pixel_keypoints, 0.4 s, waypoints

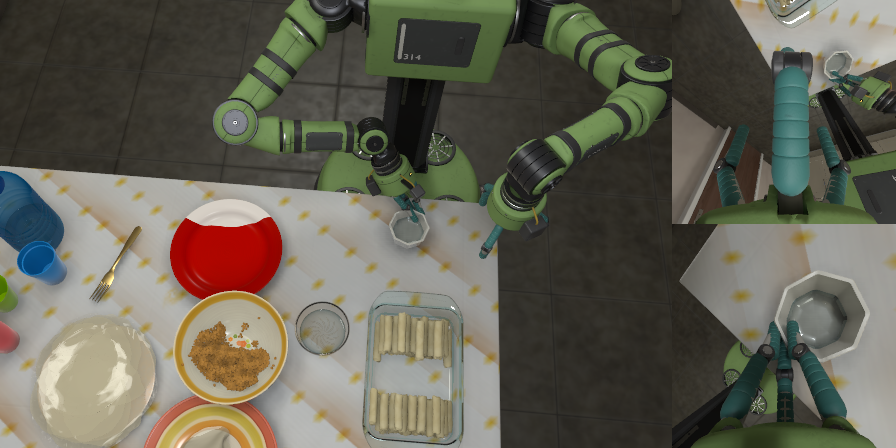R 181 -23 1447, 47 69 55, -45 72 -53, 9. L 287 11 1124, 0 41 91, -100 -8 4, 102. Camera 1346, 0 -41 -91

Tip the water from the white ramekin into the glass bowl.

R557422480580478479576487482 L678463500
